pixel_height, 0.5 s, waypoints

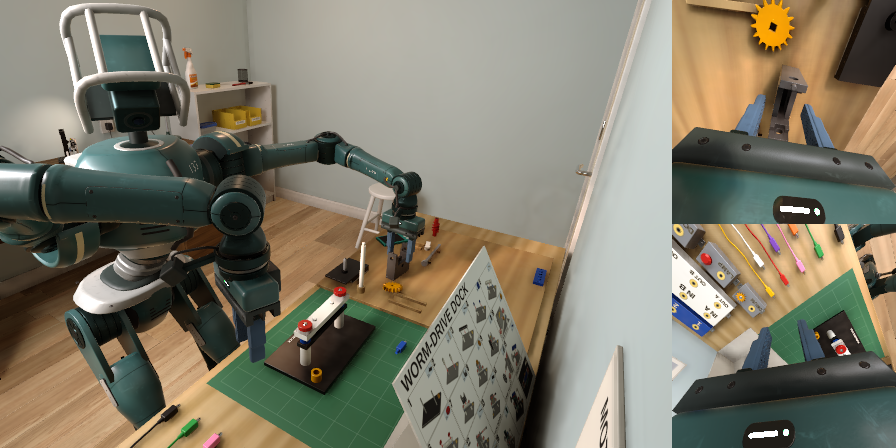R -111 398 451, 0 100 -1, -56 1 83, 38. L 196 564 1013, 0 100 0, -78 0 63, 51. Base. Camera 637, 1 42 91, 100 -3 0

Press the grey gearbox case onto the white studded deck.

R249341239 L398261047500500500500 B500500500
